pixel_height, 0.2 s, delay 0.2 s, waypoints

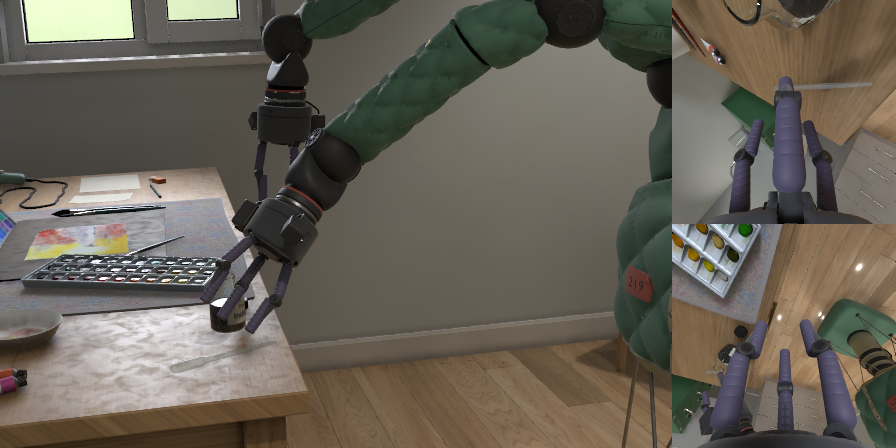R -95 285 1354, -8 100 -1, 45 5 89, 44. L -145 359 1039, -55 71 -44, 56 71 44, 62. Camera 420, -1 24 97, 100 3 0

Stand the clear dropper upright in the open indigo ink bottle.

R280197135500500500500 L192339037500500500462
